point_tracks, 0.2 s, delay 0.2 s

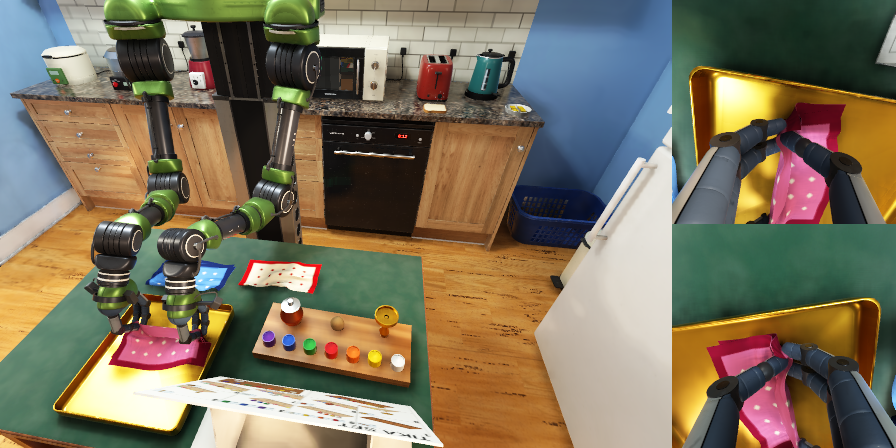R -494 250 812, 0 78 63, 21 -62 76, 0, tips 0 -4 141, 12 6 144, -12 7 144. L -335 264 793, 1 78 63, -7 63 -78, 0, tips 0 5 141, 12 -6 144, -12 -6 144. Base. Camera 1534, 0 -78 -63
0: (115.0, 292.6, 0.737)
1: (132.8, 327.2, 0.805)
2: (138.2, 320.4, 0.820)
3: (0.000, -0.004, 0.141)
4: (0.012, 0.006, 0.144)
5: (-0.012, 0.007, 0.144)
10: (181.7, 300.7, 0.718)
11: (195.0, 335.7, 0.786)
12: (198.3, 328.4, 0.801)
13: (0.000, 0.005, 0.141)
14: (0.012, -0.006, 0.144)
15: (-0.012, -0.006, 0.144)
base: (0.000, 0.000, 0.000)

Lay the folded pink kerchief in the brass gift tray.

0: (118.6, 290.6, 0.748)
1: (135.8, 324.9, 0.816)
2: (141.1, 318.2, 0.831)
3: (0.000, 0.012, 0.132)
4: (0.012, -0.007, 0.137)
5: (-0.012, -0.009, 0.136)
10: (184.7, 298.5, 0.729)
11: (197.6, 333.0, 0.797)
12: (200.8, 325.8, 0.812)
13: (0.000, -0.012, 0.132)
14: (0.012, 0.009, 0.137)
15: (-0.012, 0.008, 0.137)
